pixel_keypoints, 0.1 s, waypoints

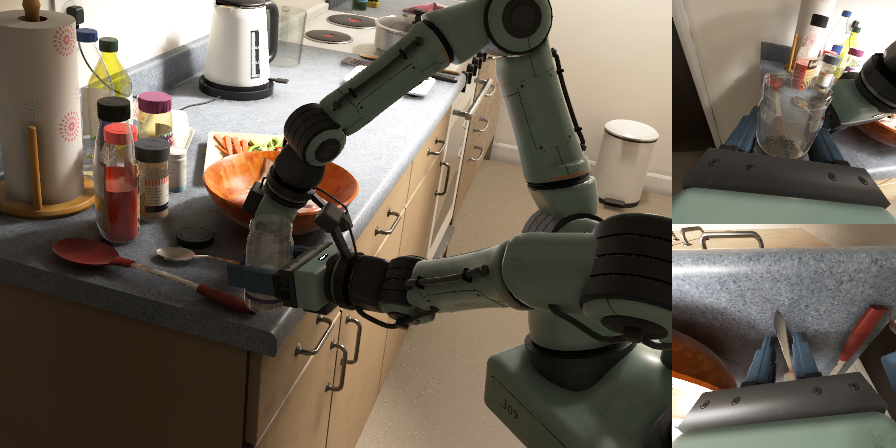R -121 53 1142, -42 76 50, -16 47 -86, 26. L -105 52 1011, -86 -10 50, 50 -35 79, 61. Camera 587, 9 -89 -45

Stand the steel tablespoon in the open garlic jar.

R448459500 L497578500434543496401575504
